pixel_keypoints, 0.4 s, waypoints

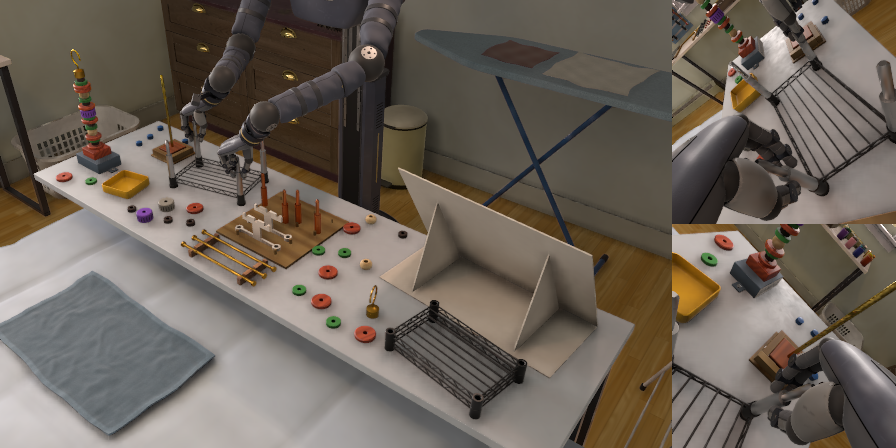R -415 -258 1935, 0 82 57, -90 -25 36, 12, tips 15 33 124, 24 60 125, 6 60 125, -10 43 56, -22 41 51. L -261 -138 1757, -1 82 57, 89 27 -38, 12, tips 16 -34 124, 24 -61 125, 6 -60 125, -10 -43 56, -22 -42 51. Base. Camera 982, 0 -82 -57

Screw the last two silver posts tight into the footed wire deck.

R356313500367370503354369498t500497500i500505500m500504500r500500501l501500501 L399363500410422503396422497t500504500i500497500m500495500r500500500l501501501 B500500499
